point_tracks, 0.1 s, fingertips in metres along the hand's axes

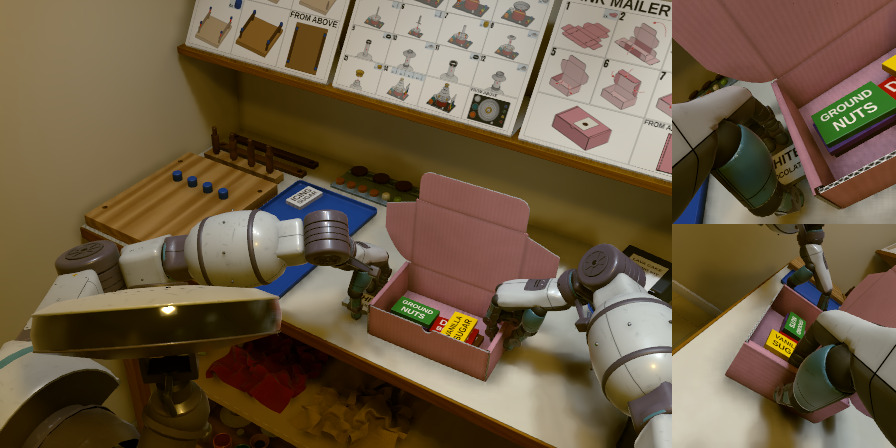R 316 215 1411, -13 76 63, -84 -42 34, 0, tips 21 51 154, 24 76 154, 9 56 78. L 63 153 1547, 1 81 58, -52 50 -69, 63, tips 21 -17 153, 30 -100 155, 6 -100 155. Base. Camera 1852, 0 -82 -57
0: (522.9, 293.0, 1.336)
1: (509.4, 341.1, 1.408)
2: (499.6, 336.0, 1.415)
3 thumb: (0.021, 0.051, 0.154)
4 index: (0.024, 0.076, 0.154)
5 middle: (0.009, 0.056, 0.078)
10: (367.1, 251.6, 1.477)
11: (355.8, 309.8, 1.518)
12: (375.8, 286.7, 1.575)
13 thumb: (0.021, -0.017, 0.153)
14 index: (0.030, -0.100, 0.155)
15 middle: (0.006, -0.100, 0.155)
base: (0.000, 0.000, 0.000)

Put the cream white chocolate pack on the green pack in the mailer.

0: (523.0, 292.9, 1.336)
1: (509.6, 341.0, 1.408)
2: (499.5, 335.8, 1.415)
3 thumb: (0.022, 0.058, 0.151)
4 index: (0.025, 0.069, 0.152)
10: (367.0, 253.4, 1.478)
11: (356.6, 310.4, 1.523)
12: (374.9, 289.0, 1.575)
13 thumb: (0.021, -0.022, 0.153)
14 index: (0.030, -0.096, 0.155)
15 middle: (0.006, -0.096, 0.155)
